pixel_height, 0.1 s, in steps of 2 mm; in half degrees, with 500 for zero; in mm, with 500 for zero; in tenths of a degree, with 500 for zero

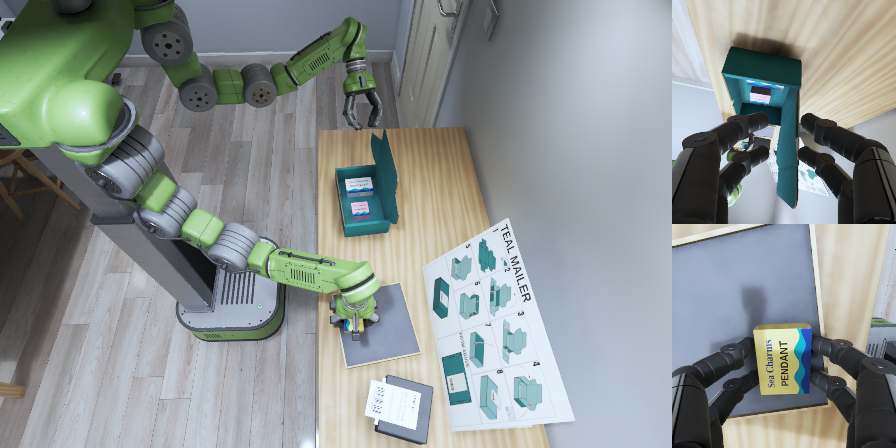R 41 987 299, 0 100 0, -100 0 -2, 48, tips 18 -33 147, 18 32 147, -18 32 147, -18 -32 147. L 84 836 849, 17 71 -68, 95 5 29, 28, tips 18 22 146, 18 -22 146, -18 -22 146, -18 22 147. Base. Camera 1867, 0 86 51, 100 1 0

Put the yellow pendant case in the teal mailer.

R352316441500500500482t500511497i500484496m500483496r500517496 L364123515500500500501t500501500i500500500m500500500r500500500 B500500500
